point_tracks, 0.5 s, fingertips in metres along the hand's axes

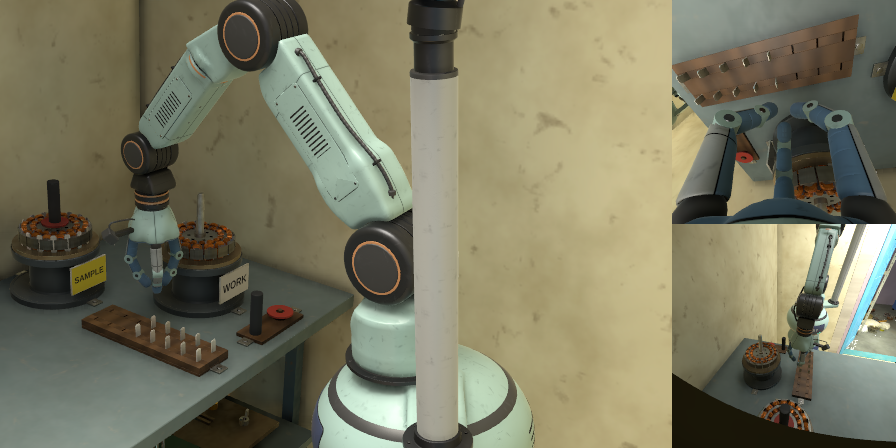R -329 104 1595, -4 92 39, -27 -39 88, 18, tips 0 -17 147, 15 8 146, -15 9 147. Base. Camera 806, 7 -93 -37
0: (152.1, 219.4, 1.548)
1: (155.9, 284.7, 1.578)
2: (153.9, 275.3, 1.612)
3 thumb: (0.000, -0.017, 0.147)
4 index: (0.015, 0.008, 0.146)
5 middle: (-0.015, 0.009, 0.147)
base: (0.000, 0.000, 0.000)

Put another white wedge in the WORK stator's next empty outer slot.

0: (154.4, 254.8, 1.560)
1: (158.0, 319.3, 1.588)
2: (151.5, 310.3, 1.619)
4 index: (0.015, 0.008, 0.147)
